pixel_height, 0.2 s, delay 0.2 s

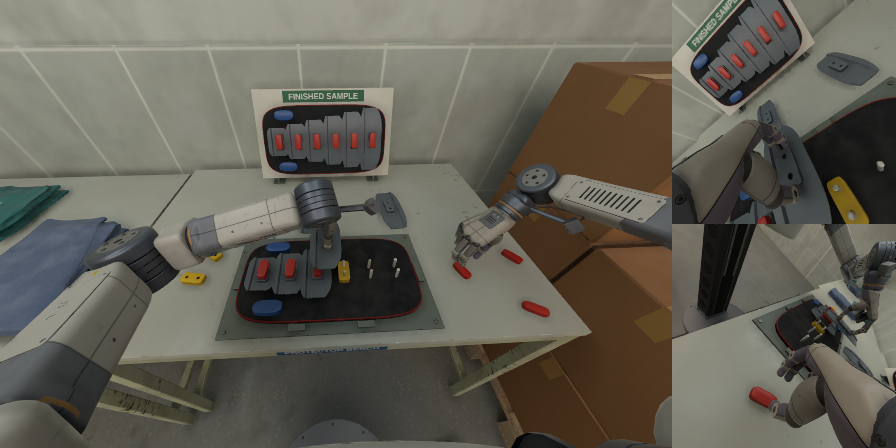R 350 472 362, -1 100 0, -94 -1 -33, 36, tips 15 21 125, 24 72 125, 6 73 126, -10 40 66, -22 39 60. L -22 438 407, 0 100 0, 6 0 -100, 55, tips 15 -11 124, 24 -80 126, 6 -81 125, -10 -42 56, -22 -42 51. Base. Head -4 44. Camera 538, 0 69 72, 100 0 0

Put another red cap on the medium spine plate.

R469258057500494499499t500500500i500500500m500500500r500500500l500500500 L343256084500501500485t502485498i500507500m500508499r499499500l500500500 B500500500 E501500
